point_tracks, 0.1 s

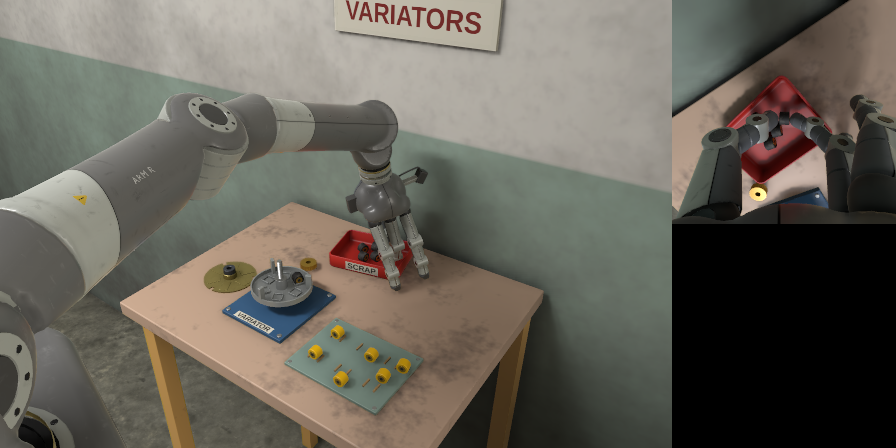R 107 47 1164, 18 77 61, 35 53 -77, 15, tips 0 -20 175, 30 95 177, 0 18 178, -30 94 177. Camera 665, -3 -86 -50
0: (379.3, 199.2, 1.090)
1: (383.9, 241.3, 1.177)
2: (391.0, 251.0, 1.150)
3: (0.000, -0.020, 0.175)
4: (0.030, 0.095, 0.177)
5: (0.000, 0.018, 0.178)
6: (-0.030, 0.094, 0.177)

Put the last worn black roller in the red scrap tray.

0: (379.3, 198.3, 1.090)
1: (383.3, 239.8, 1.179)
2: (391.6, 251.0, 1.147)
3: (0.000, -0.022, 0.175)
4: (0.030, 0.109, 0.169)
5: (0.000, 0.021, 0.178)
6: (-0.030, 0.109, 0.169)
